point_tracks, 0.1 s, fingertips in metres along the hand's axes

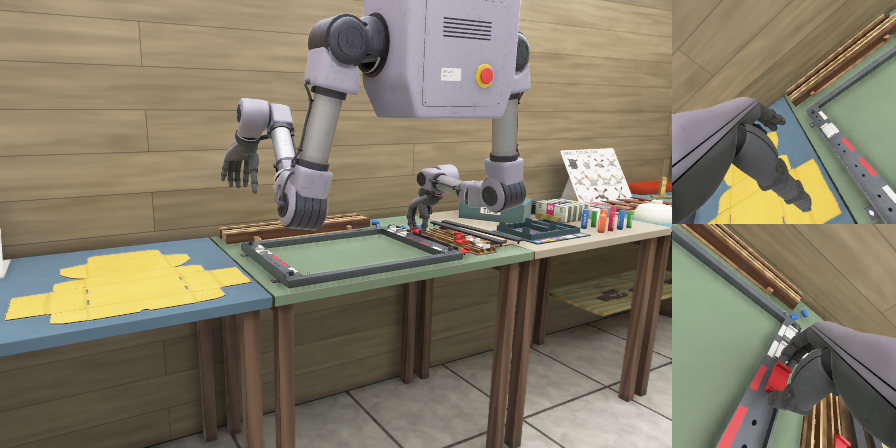R 286 13 1752, -2 97 25, -46 -23 86, 39, tips 14 17 124, 23 72 125, 5 72 125, -12 42 56, -28 40 51. L -244 -105 1388, 0 98 22, 46 20 -87, 96, tips 15 12 123, 26 -105 124, 5 -106 125, -16 -106 122, -40 -102 103. Base. Camera 462, 0 -98 -22
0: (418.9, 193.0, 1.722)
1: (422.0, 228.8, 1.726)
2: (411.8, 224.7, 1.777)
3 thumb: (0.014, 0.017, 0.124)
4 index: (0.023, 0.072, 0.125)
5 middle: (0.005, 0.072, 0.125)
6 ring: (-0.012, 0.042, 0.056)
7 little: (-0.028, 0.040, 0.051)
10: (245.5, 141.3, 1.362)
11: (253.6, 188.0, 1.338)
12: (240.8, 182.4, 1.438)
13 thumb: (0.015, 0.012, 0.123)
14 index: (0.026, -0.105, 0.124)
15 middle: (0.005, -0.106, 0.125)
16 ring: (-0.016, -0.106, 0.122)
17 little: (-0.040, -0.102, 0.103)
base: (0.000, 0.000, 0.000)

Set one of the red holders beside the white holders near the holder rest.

0: (418.8, 193.5, 1.722)
1: (420.6, 228.8, 1.733)
2: (412.9, 225.8, 1.771)
3 thumb: (0.020, 0.063, 0.107)
4 index: (0.021, 0.049, 0.118)
5 middle: (0.005, 0.049, 0.116)
7 little: (-0.027, 0.039, 0.052)
